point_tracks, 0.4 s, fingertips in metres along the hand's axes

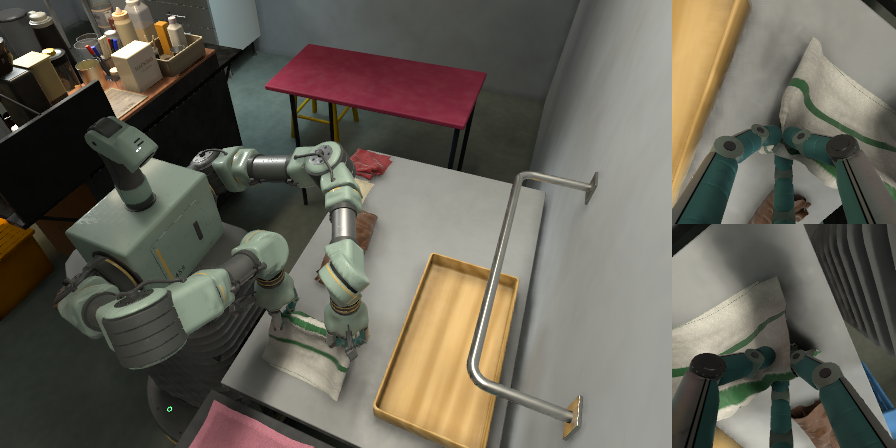R -129 214 1016, 4 68 73, -10 -73 68, 5, tips 0 -18 144, 3 -2 147, -10 1 146. L 25 258 967, 4 68 73, -81 45 -38, 4, tips 0 8 146, 8 -6 147, -11 -7 146. Base. Camera 1769, -4 -68 -73
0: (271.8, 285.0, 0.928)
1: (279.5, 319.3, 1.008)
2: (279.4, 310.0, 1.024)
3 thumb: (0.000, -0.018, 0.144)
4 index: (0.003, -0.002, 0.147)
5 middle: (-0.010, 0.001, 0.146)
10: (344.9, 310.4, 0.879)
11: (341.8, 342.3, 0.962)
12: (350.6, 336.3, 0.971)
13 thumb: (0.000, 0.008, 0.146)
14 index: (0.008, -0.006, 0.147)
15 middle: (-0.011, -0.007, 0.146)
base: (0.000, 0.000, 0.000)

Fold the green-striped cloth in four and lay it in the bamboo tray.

0: (271.0, 276.2, 0.905)
1: (278.9, 312.3, 0.984)
2: (278.7, 302.4, 1.002)
3 thumb: (0.000, -0.013, 0.142)
4 index: (-0.014, -0.008, 0.136)
5 middle: (0.004, -0.002, 0.138)
10: (346.0, 301.7, 0.855)
11: (343.5, 334.7, 0.939)
12: (350.9, 329.6, 0.947)
13 thumb: (0.000, -0.001, 0.141)
14 index: (-0.007, 0.004, 0.138)
15 middle: (0.001, 0.000, 0.139)
